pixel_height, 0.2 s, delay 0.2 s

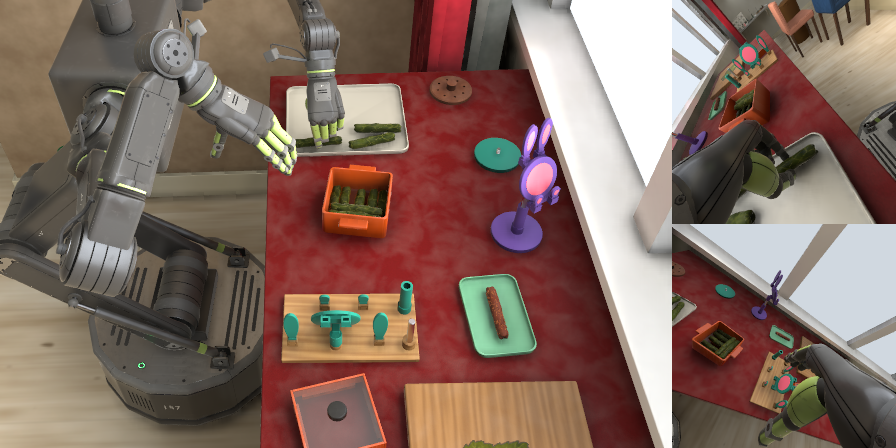R -134 821 845, -1 100 0, 99 1 -11, 96, tips 15 -12 123, 21 106 124, 4 106 125, -13 107 122, -28 104 102. L -43 1119 1200, 0 100 0, -12 0 99, 5, tips 15 -32 124, 15 -61 125, 6 -44 70, -10 -40 62, -21 -39 56. Base. Camera 1142, 0 76 65, 100 0 0

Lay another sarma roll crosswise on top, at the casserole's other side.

R251154321500500500500 L318133044502501500495t501494498i501505499m500500496r500500496l500500498 B500500500
